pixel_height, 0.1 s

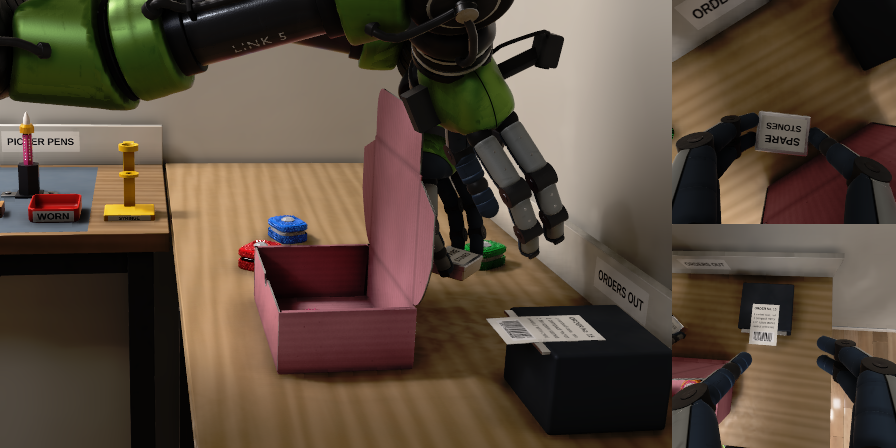R 149 214 799, 42 89 15, 32 1 -95, 71, tips 0 -45 146, 12 44 147, -12 44 147. L 143 335 1079, 27 95 -13, -45 0 -90, 52, tips 0 34 145, 12 -35 147, -12 -36 146. Base. Camera 410, 1 27 96, 100 -4 0

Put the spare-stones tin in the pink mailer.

R511215196500500500501t500500500i500501500m500501500 L455246083500500500485t500490498i500510498m500509499 B500500500
